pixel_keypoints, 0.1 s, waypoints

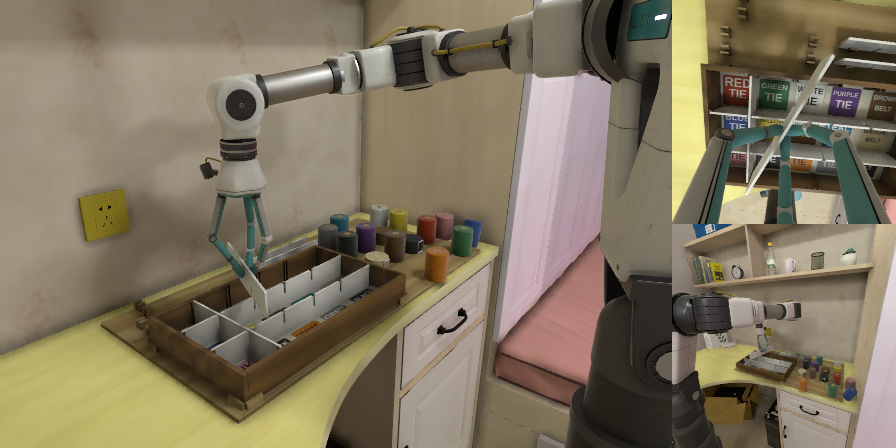R -160 82 869, -1 94 34, 90 -14 42, 0, tips 0 -7 199, 4 4 199, -4 4 199. Base. Camera 494, 0 -94 -34

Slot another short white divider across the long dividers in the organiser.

R421478494416579485432571500t500517493i484489492m517487492 B500500500
